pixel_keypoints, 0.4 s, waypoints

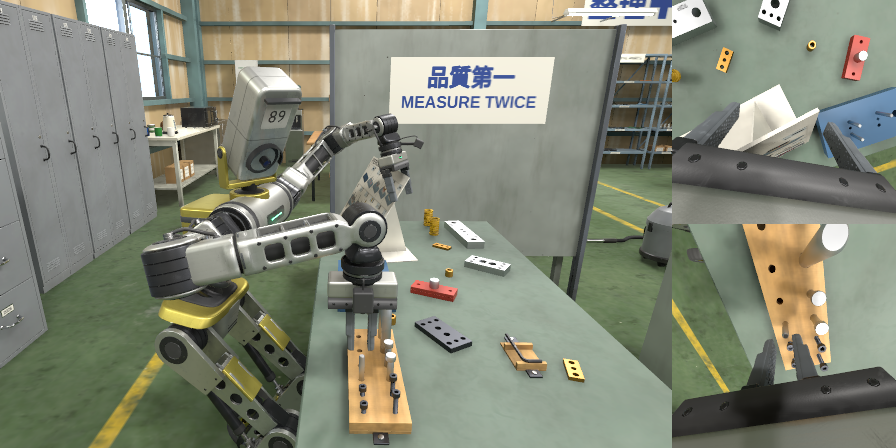R 42 200 730, 0 96 30, 100 1 -1, 22. L 197 -91 1287, 25 96 14, -51 25 -82, 110. Base. Camera 509, 0 -95 -30

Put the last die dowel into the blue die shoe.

R526607516512700516537701516 L555395500 B500500500
